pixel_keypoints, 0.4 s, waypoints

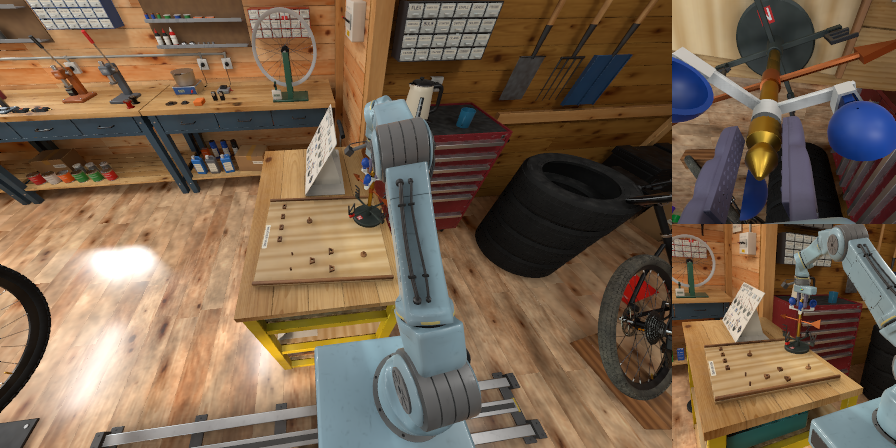R 131 -195 806, 0 67 74, -42 -67 61, 30. Base. Camera 709, 0 -67 -74

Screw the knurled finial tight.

R538372491541421507527419478 B500500500
